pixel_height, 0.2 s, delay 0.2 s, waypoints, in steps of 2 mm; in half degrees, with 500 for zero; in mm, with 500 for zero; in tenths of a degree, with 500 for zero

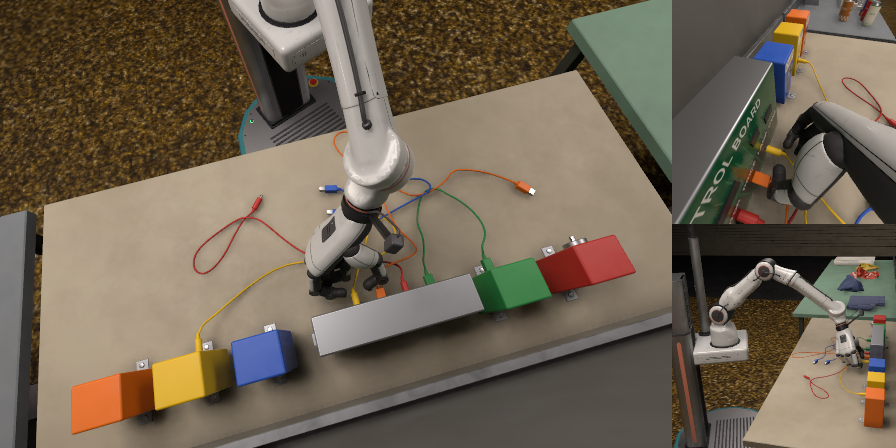R 11 663 87, 35 85 -41, -93 27 -23, 20, tips 26 35 155, 25 91 157, 9 62 104, -14 58 91, -31 55 82. Base. Camera 1510, -4 94 33, 100 4 0

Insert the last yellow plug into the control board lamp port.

R354288423500500500492t499507500i500500500m500500500r500499503l501500502 B500500500
